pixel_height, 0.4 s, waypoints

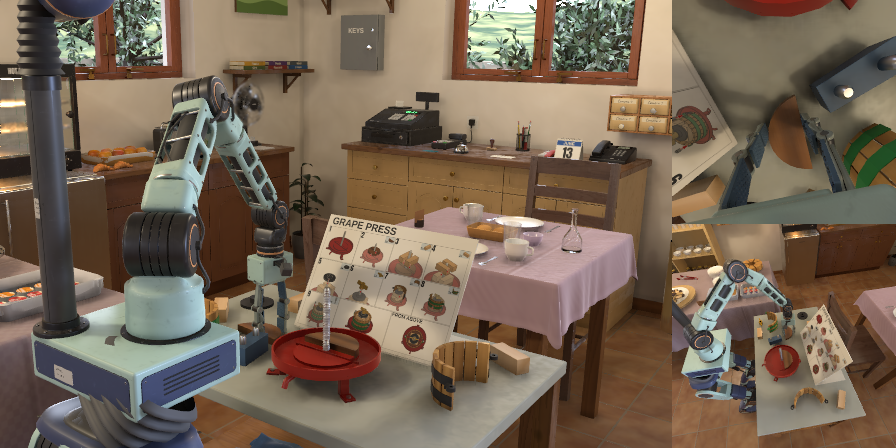R -150 645 1644, 0 100 0, -68 0 -73, 57. Base. Camera 674, 0 23 97, 100 -1 0

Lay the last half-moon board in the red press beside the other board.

R273304092499451500487 B500500500
